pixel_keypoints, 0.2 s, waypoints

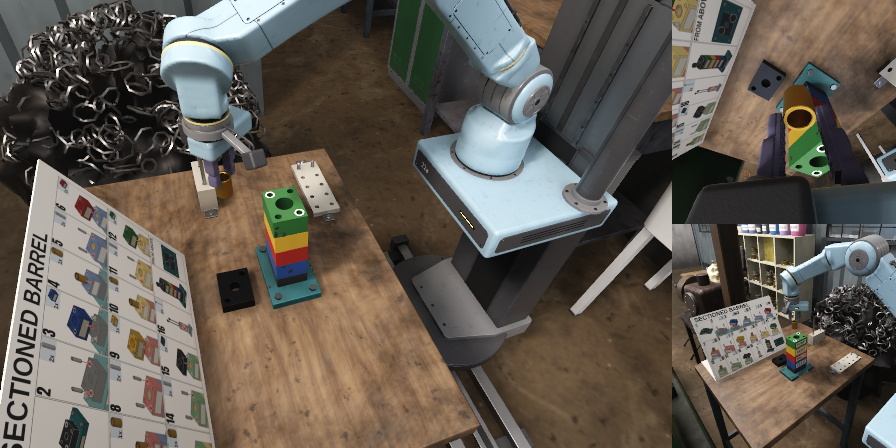R -187 -73 687, -8 69 72, 43 -63 65, 27. Base. Camera 667, 7 -69 -72

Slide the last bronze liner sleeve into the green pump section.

R400315451403426471411416446 B500500500
